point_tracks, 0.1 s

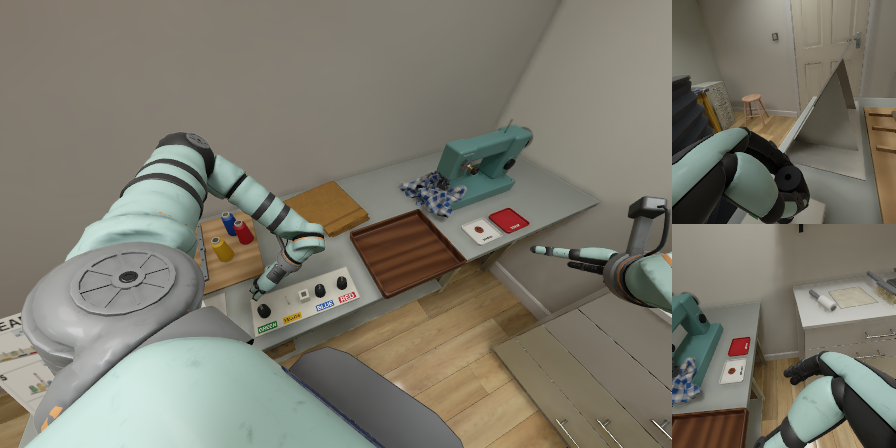R 392 55 395, -25 -8 97, 94 22 26, 81, tips 13 -10 103, 18 89 104, 3 90 105. L -207 163 603, -54 38 75, 38 -69 62, 21, tips 13 -21 104, 18 -53 105, 4 -56 105. Base. Head 32 47. Camera 683, -2 -65 -76
0: (673.0, 274.9, 0.279)
1: (536.9, 248.8, 0.382)
2: (576.0, 259.5, 0.408)
3: (0.013, -0.010, 0.103)
4: (0.018, 0.089, 0.104)
5: (0.003, 0.090, 0.105)
10: (273.0, 274.1, 0.513)
11: (262.4, 277.1, 0.616)
12: (253.3, 290.1, 0.590)
13: (0.013, -0.021, 0.104)
14: (0.018, -0.053, 0.105)
15: (0.004, -0.056, 0.105)
base: (0.000, 0.000, 0.000)
head: (0.558, 0.819)

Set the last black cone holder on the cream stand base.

0: (673.0, 274.9, 0.279)
1: (536.8, 248.8, 0.382)
2: (576.0, 259.6, 0.408)
10: (290.7, 280.4, 0.506)
11: (278.7, 285.0, 0.608)
12: (273.2, 293.7, 0.592)
13: (0.014, -0.039, 0.098)
14: (0.017, -0.043, 0.101)
15: (0.004, -0.048, 0.102)
